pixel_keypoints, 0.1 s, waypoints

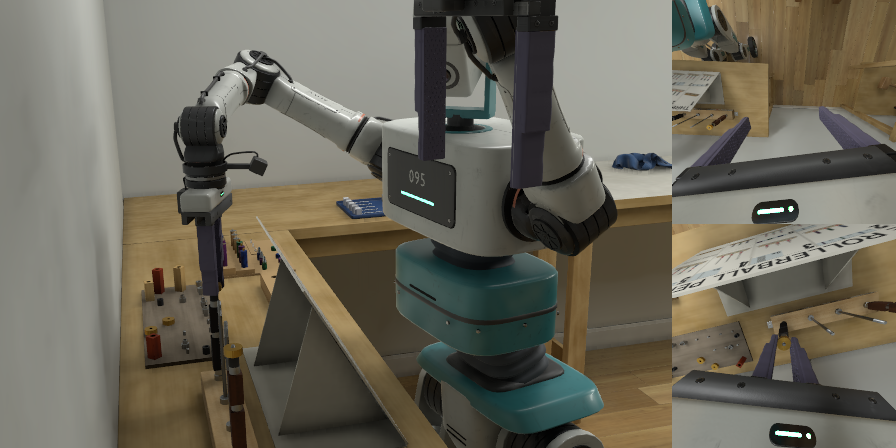R -200 98 1274, 2 96 27, -12 27 -96, 24. L 119 -57 669, 2 96 26, 42 23 -88, 128. Base. Camera 635, -2 -96 -27

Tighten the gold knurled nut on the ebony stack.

R372482500381586490373590510 L638186501 B500500500
